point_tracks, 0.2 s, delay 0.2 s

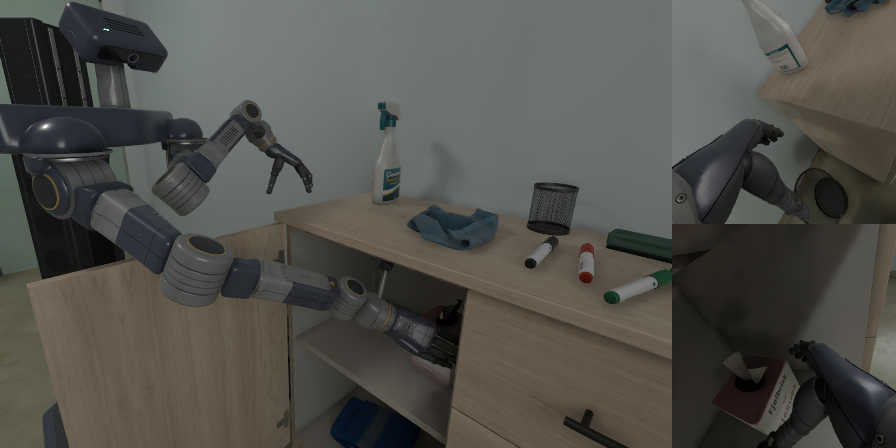R 220 248 794, 54 38 75, 71 27 -65, 96, tips 15 -26 115, 21 119 116, 4 120 117, -12 120 113, -28 117 92. L -138 -102 1031, -2 96 29, -96 7 -27, 96, tips 15 12 123, 21 -106 124, 4 -106 125, -13 -107 122, -28 -104 102. Camera 590, 2 -96 -29
0: (412.1, 322.8, 0.704)
1: (409.9, 320.3, 0.831)
2: (455.4, 344.2, 0.756)
3: (0.015, -0.026, 0.115)
4: (0.021, 0.119, 0.116)
5: (0.004, 0.120, 0.117)
6: (-0.012, 0.120, 0.113)
7: (-0.028, 0.117, 0.092)
10: (287.4, 147.3, 0.996)
11: (268.6, 189.3, 1.015)
12: (307.6, 187.8, 1.046)
13: (0.015, 0.012, 0.123)
14: (0.021, -0.106, 0.124)
15: (0.004, -0.106, 0.125)
16: (-0.013, -0.107, 0.122)
17: (-0.028, -0.104, 0.102)

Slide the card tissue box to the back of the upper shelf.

0: (417.8, 322.8, 0.722)
1: (415.2, 320.0, 0.849)
2: (460.1, 343.3, 0.774)
